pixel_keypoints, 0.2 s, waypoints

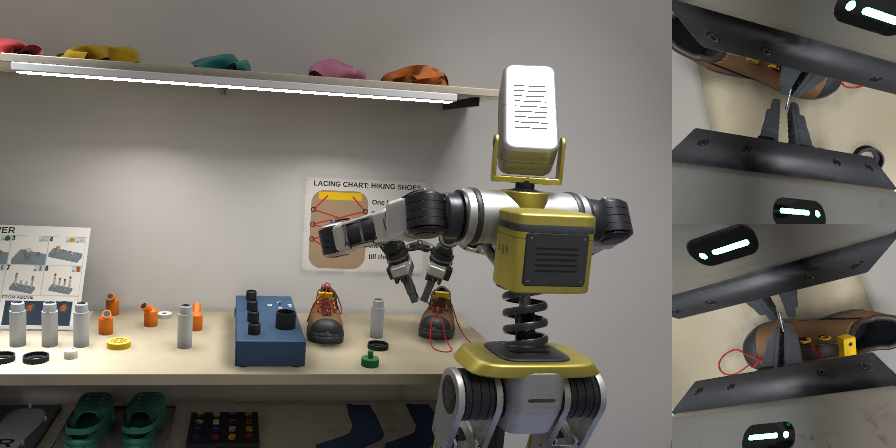R 266 218 1873, -29 89 34, 22 -28 93, 4. L 234 219 1884, 37 91 19, -22 29 -93, 12. Base. Camera 554, 6 -99 -13

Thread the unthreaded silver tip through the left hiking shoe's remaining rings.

R610554499593605502594603498 L569548499580606500581599500 B500500500
